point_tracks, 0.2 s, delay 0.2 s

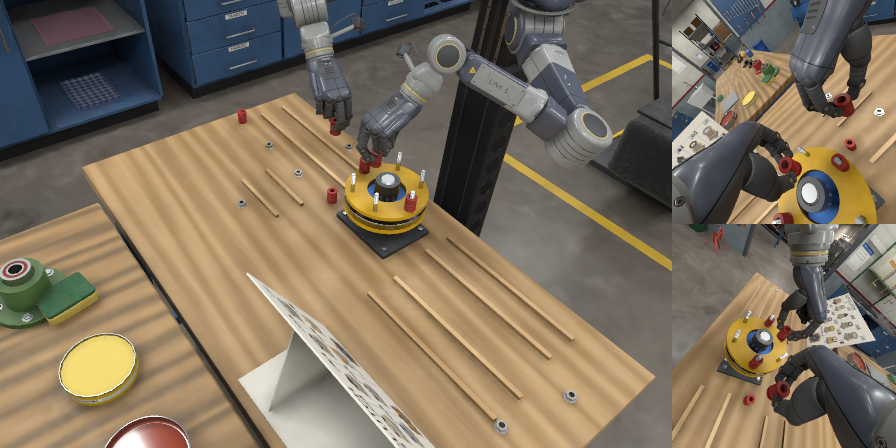R -1 -224 1207, -3 71 71, 42 65 -63, 17, tips 15 31 124, 24 62 125, 6 63 125, -11 43 56, -22 42 51. L 84 -146 1138, -4 72 70, 91 -26 32, 17, tips 15 -30 124, 24 -63 125, 6 -62 125, -10 -43 56, -22 -42 51. Base. Camera 896, 4 -72 -70
0: (336.7, 70.9, 1.123)
1: (331.3, 115.9, 1.219)
2: (338.3, 125.0, 1.196)
3: (0.015, 0.031, 0.124)
4: (0.024, 0.062, 0.125)
5: (0.006, 0.063, 0.125)
6: (-0.011, 0.043, 0.056)
7: (-0.022, 0.042, 0.051)
10: (382.1, 101.2, 1.054)
11: (384.0, 149.9, 1.144)
12: (368.0, 153.8, 1.132)
13: (0.015, -0.030, 0.124)
14: (0.024, -0.063, 0.125)
15: (0.006, -0.062, 0.125)
16: (-0.010, -0.043, 0.056)
17: (-0.022, -0.042, 0.051)
base: (0.000, 0.000, 0.000)

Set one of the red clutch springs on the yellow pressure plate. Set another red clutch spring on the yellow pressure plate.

0: (354.4, 95.8, 1.067)
1: (348.7, 143.2, 1.158)
2: (352.9, 149.2, 1.144)
3: (0.017, 0.043, 0.120)
4: (0.023, 0.055, 0.123)
5: (0.006, 0.057, 0.123)
6: (-0.011, 0.043, 0.055)
7: (-0.021, 0.041, 0.052)
10: (425.4, 100.5, 1.064)
11: (421.4, 149.9, 1.150)
12: (411.9, 152.0, 1.144)
13: (0.016, -0.041, 0.121)
14: (0.022, -0.055, 0.123)
15: (0.005, -0.057, 0.123)
